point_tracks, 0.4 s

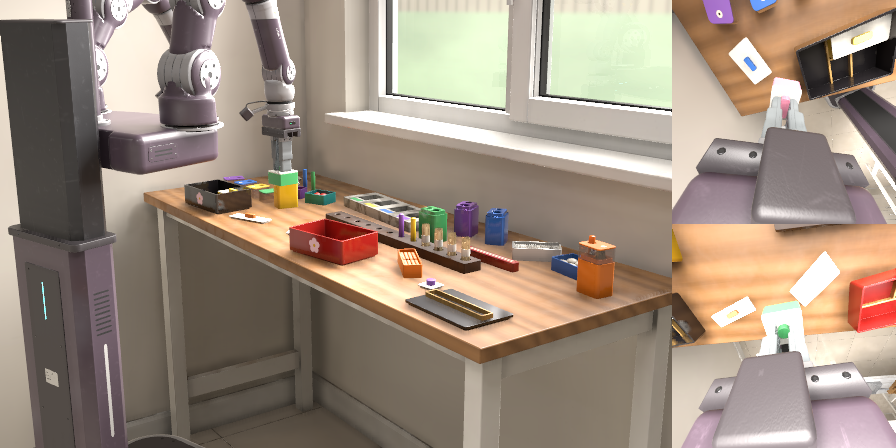R -130 -140 2122, 2 97 24, 62 17 -77, 16. L -395 -233 2469, 2 97 25, 12 24 -96, 11. Base. Camera 1371, -1 -97 -25
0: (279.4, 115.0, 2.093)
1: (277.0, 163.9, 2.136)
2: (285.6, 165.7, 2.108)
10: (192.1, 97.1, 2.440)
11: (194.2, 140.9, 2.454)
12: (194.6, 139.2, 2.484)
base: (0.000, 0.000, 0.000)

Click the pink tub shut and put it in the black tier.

0: (253.2, 112.1, 2.188)
1: (252.7, 159.1, 2.226)
2: (257.1, 160.2, 2.211)
10: (178.6, 94.7, 2.465)
11: (182.1, 137.6, 2.486)
12: (180.1, 136.7, 2.503)
